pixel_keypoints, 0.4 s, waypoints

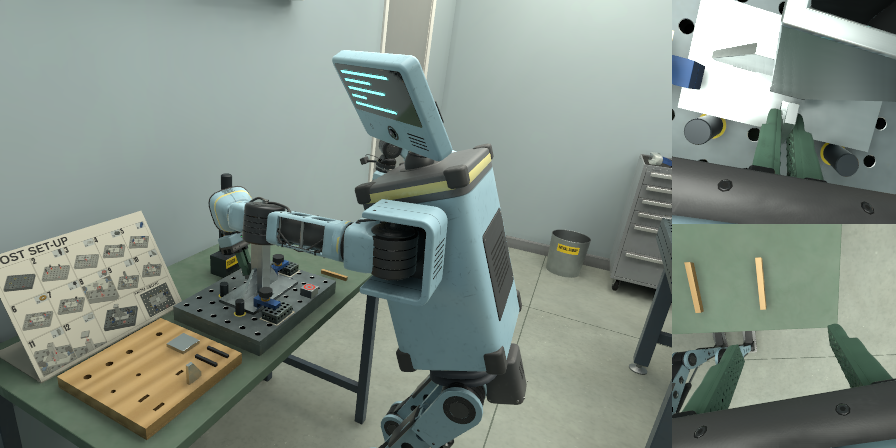R 145 -78 1692, -20 90 39, 32 -31 89, 79. L -266 139 1411, 28 94 17, -45 29 -85, 7. Base. Camera 719, 6 -93 -35

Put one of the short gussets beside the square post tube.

R547420500 L400516502410575505413571499 B500500500
